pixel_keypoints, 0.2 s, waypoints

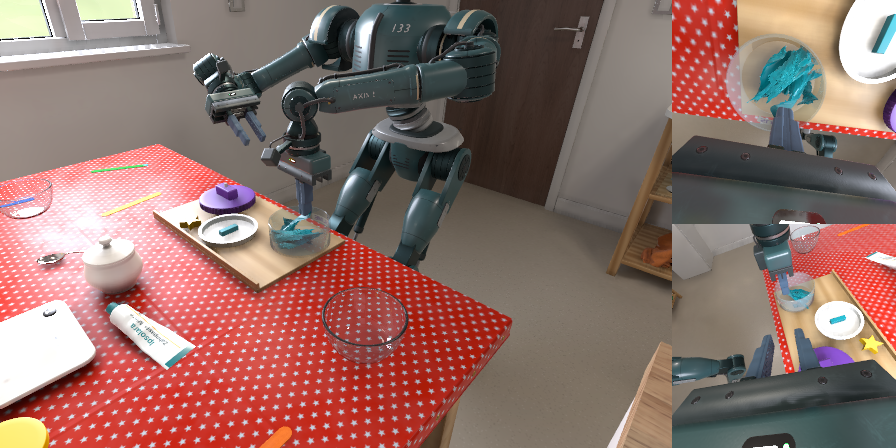R -184 -193 911, 54 80 -26, -76 33 -56, 30. L -61 -32 817, 0 87 50, -66 -37 65, 0. Base. Camera 1196, 0 -87 -50

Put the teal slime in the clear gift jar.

R392311500 L467398489467480493474488486 B501500500
